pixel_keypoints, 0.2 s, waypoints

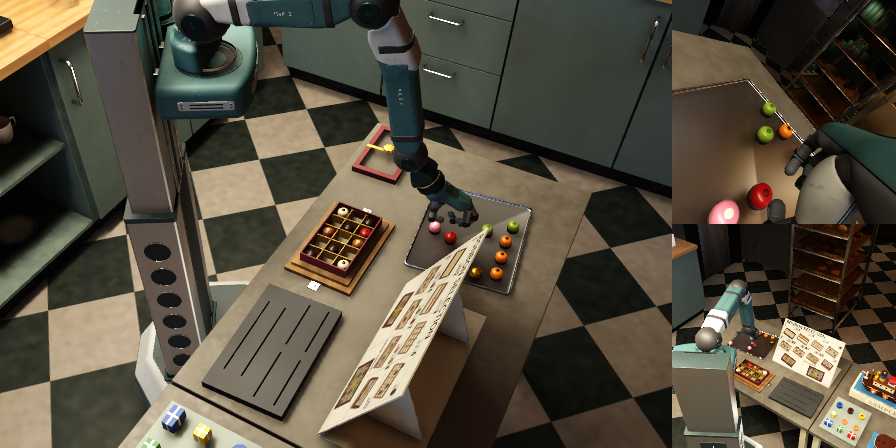R 270 3 1646, -2 70 71, 98 16 -13, 19, tips 17 23 106, 17 71 108, 6 44 74. Base. Camera 1231, 2 -70 -71

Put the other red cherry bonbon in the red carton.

R620450505603503505623508505t500500500i500500500m500500500 B500500500
